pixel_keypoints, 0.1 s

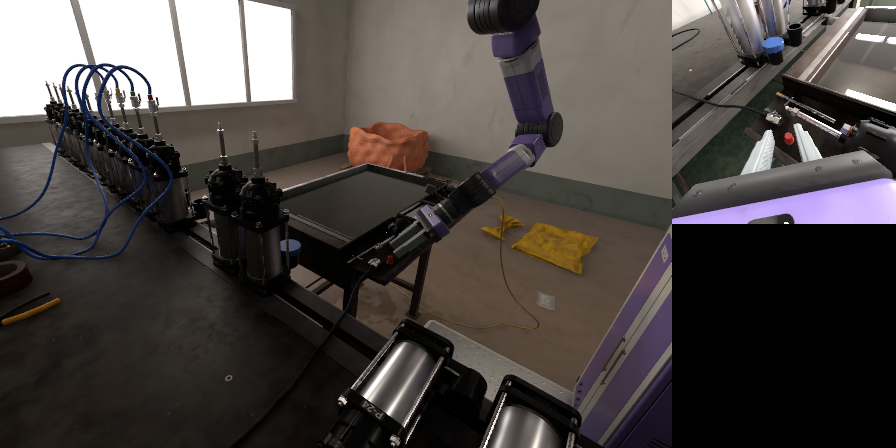R 175 69 887, -75 61 26, -8 -47 88, 35. Camera 527, 4 -89 -45

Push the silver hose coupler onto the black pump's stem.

R586482486561539479552522486
